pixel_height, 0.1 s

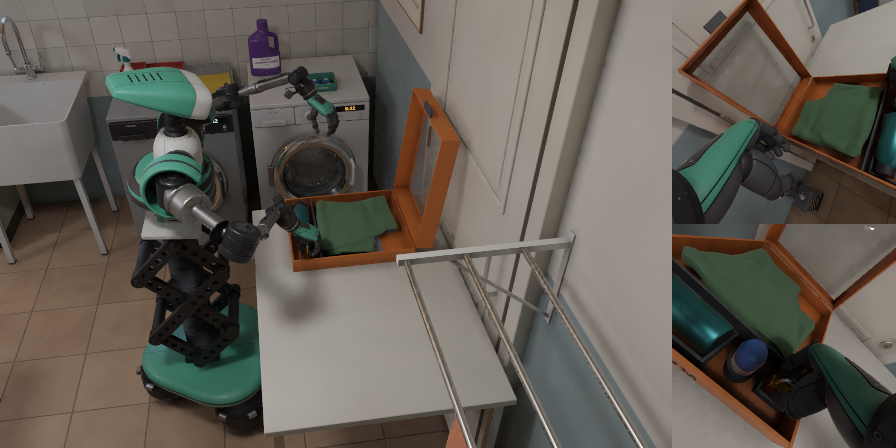R -118 1366 1605, -5 100 -2, 96 5 27, 14, tips 15 31 124, 21 61 126, 4 59 125, -12 58 122, -27 57 109. L -63 1115 1991, 0 100 0, -89 1 45, 31, tips 15 -24 124, 21 -70 125, 4 -70 125, -12 -70 121, -28 -72 109. Base. Camera 1418, -1 62 79, 100 1 0

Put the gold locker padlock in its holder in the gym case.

R306249047500500500486t498528488i499483493m501489494r501496498l500500500 L322130303500500500499t500500500i500500500m500500500r500500500l500500500 B500500500
